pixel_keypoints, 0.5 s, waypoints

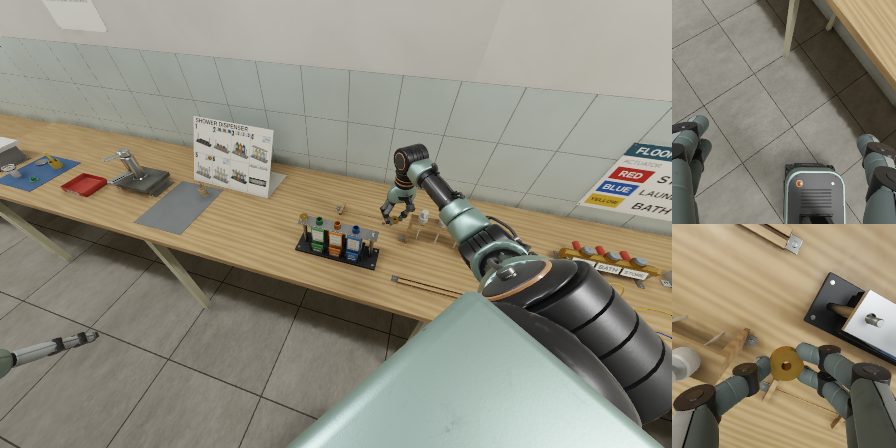R 202 -19 851, 0 68 74, -98 15 -14, 20, tips 0 -19 145, 12 19 146, -12 18 146. L -506 237 422, -20 34 92, 82 -45 34, 126, tips 0 75 145, 12 -74 147, -12 -74 147. Base. Head -35 47. Camera 1595, 0 -68 -73

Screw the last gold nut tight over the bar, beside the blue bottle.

R565450503562489501555491503t500520492i500484494m500483494 L128730505252668504148750504 B479504496
